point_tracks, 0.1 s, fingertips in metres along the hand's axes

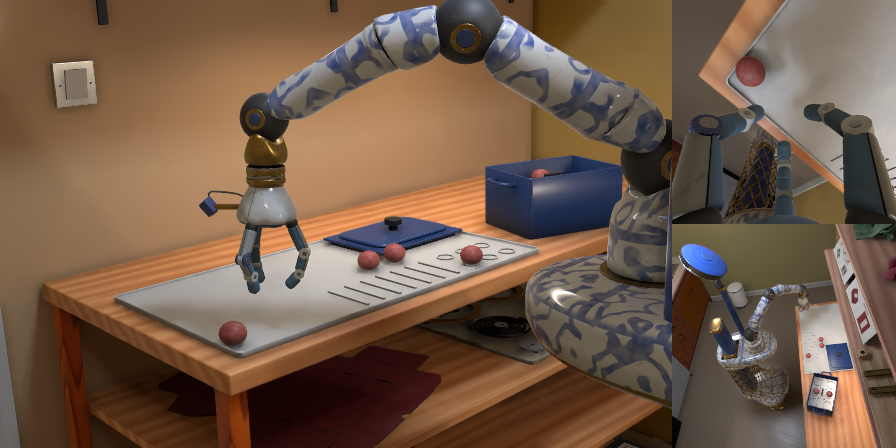R -106 86 1371, 1 98 21, 54 -18 82, 52, tips 0 -34 146, 30 17 147, -30 17 147. Base. Camera 505, -4 -97 -25
0: (265.5, 202.4, 1.346)
1: (252.8, 283.6, 1.341)
2: (280.8, 273.0, 1.401)
3 thumb: (0.000, -0.034, 0.146)
4 index: (0.030, 0.017, 0.147)
5 middle: (-0.030, 0.017, 0.147)
base: (0.000, 0.000, 0.000)

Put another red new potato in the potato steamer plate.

0: (241.2, 212.1, 1.314)
1: (227.1, 295.1, 1.308)
2: (256.6, 284.5, 1.368)
3 thumb: (0.000, -0.034, 0.147)
4 index: (0.029, 0.016, 0.147)
5 middle: (-0.029, 0.017, 0.147)
